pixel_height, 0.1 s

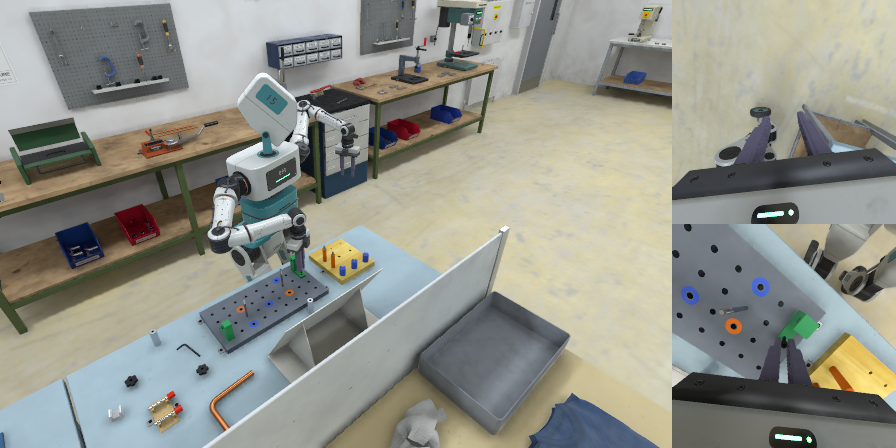R -170 1071 1261, 0 100 0, 33 0 94, 12. L 50 964 1939, 0 100 0, 91 0 -41, 50. Base. Camera 1147, -1 56 83, 100 2 0

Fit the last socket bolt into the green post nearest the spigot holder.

R300267069500500500488 L347173183 B500500500
